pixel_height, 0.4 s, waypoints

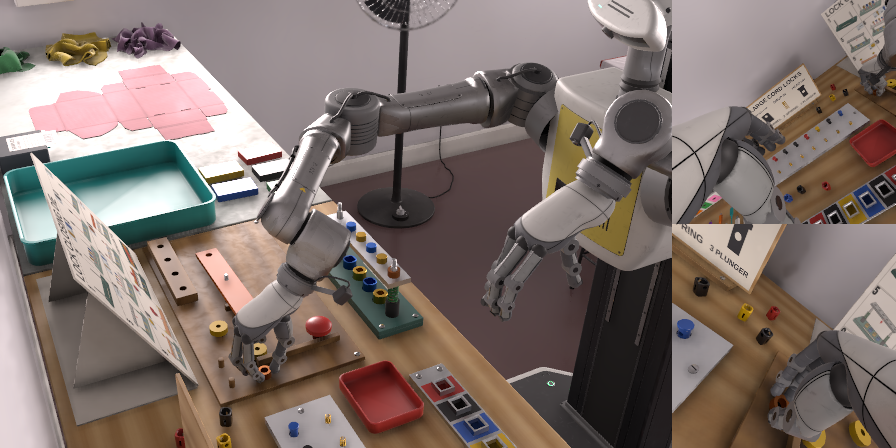R -113 865 951, -1 100 0, -90 0 -44, 13, tips 16 36 134, 26 64 135, 6 66 136, -11 43 67. L 248 586 794, 0 100 0, 90 0 44, 104, tips 9 10 133, 25 -112 135, 7 -113 135, -11 -113 131. Base. Camera 882, 0 53 85, 100 0 0

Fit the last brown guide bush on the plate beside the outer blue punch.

R265356038500500500487t501510497i499495499m500495498r500501496 L532286296 B500500500
